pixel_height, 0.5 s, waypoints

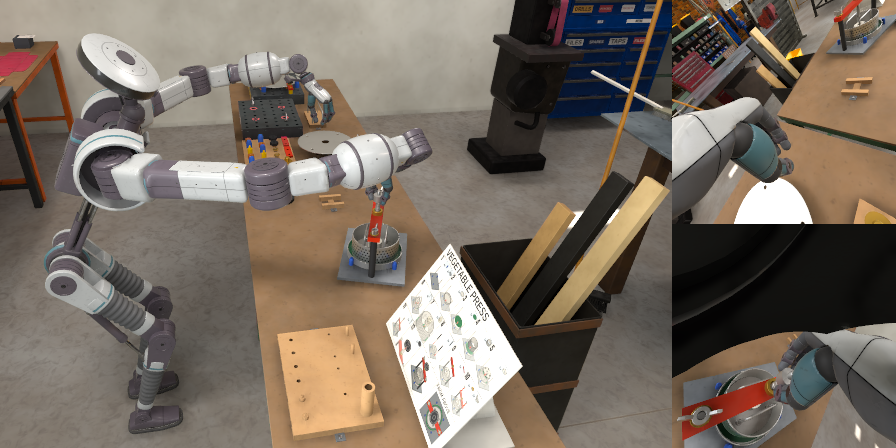R 159 879 1529, 1 100 2, -61 -1 79, 25, tips 21 36 153, 30 81 154, 5 82 154. L -48 914 2262, 0 100 1, -89 0 45, 16, tips 21 -40 153, 30 -76 155, 6 -76 155. Base. Camera 1107, 1 54 84, 100 -3 0

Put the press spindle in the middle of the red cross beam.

R377197224500500500517t500489500i500511500m501511500 L319119193t500500500i500500500m500499499 B500500500
